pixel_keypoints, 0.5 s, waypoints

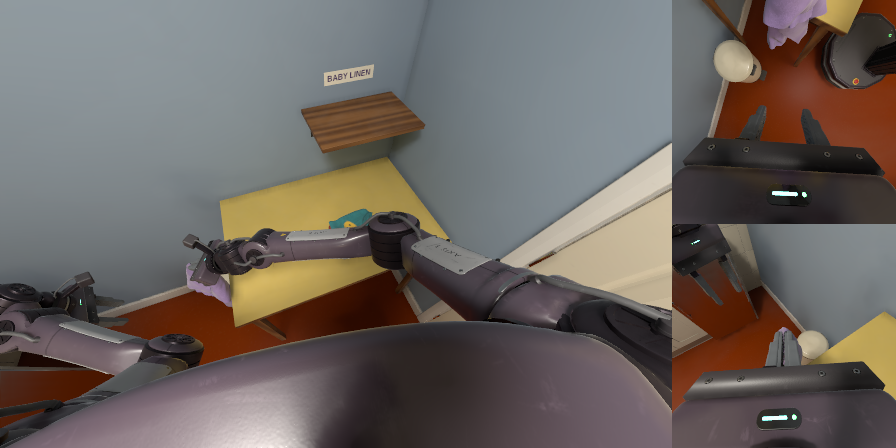R -402 119 636, -82 20 53, 15 -83 54, 2. L -599 244 618, 20 42 89, 61 66 -44, 50. Base. Camera 841, 0 -55 -83

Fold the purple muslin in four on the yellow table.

R413543578389556577391551569 L236621515290643512286612512
